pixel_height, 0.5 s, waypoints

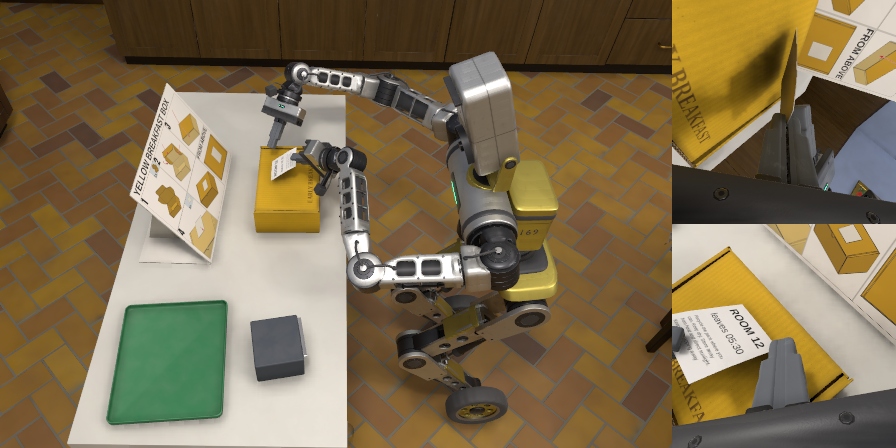R -160 1151 1249, -34 67 -66, -89 0 46, 0. L -89 1138 1180, -70 48 53, -57 -82 -1, 0. Base. Camera 1287, 1 77 64, 100 -2 0

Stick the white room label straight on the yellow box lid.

R273151130 L301166114500500500499 B500500500
